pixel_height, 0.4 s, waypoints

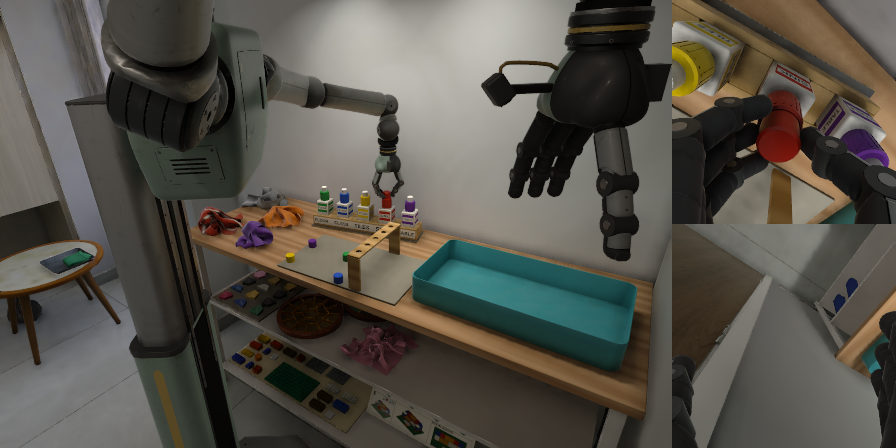R 227 159 371, 0 100 0, 0 0 100, 126, tips 0 -75 145, 23 74 147, 0 74 147, -23 74 147. L 167 506 1393, 0 100 0, 100 0 -3, 25, tips 0 19 144, 23 -17 146, 0 -24 147, -23 -18 145. Base. Camera 670, -2 41 91, 100 5 0

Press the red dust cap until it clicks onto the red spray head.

R569206511500500500500 L387191168500500500485t500494498i500502500m500509498r500502500 B500500500
